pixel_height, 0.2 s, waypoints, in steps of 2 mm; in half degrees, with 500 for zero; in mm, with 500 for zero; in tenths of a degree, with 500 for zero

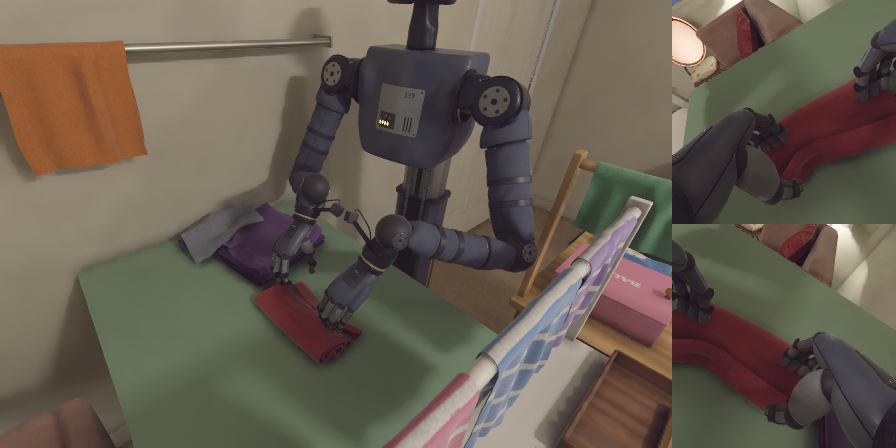R -74 570 673, 19 98 -8, -76 9 -65, 54, tips 15 12 124, 21 81 125, 4 81 125, -13 82 122, -28 84 110. L 22 570 563, -7 97 22, 76 -9 65, 53, tips 15 -13 124, 21 -81 125, 4 -81 125, -13 -82 122, -28 -84 109. Base. Camera 1441, 1 53 85, 100 -3 0

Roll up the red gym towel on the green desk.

R286283435501501500515t500492500i500508500m500507500r500507500l500507499 L324315435500500500515t500508500i500492500m500493500r500493500l500493499 B500500500
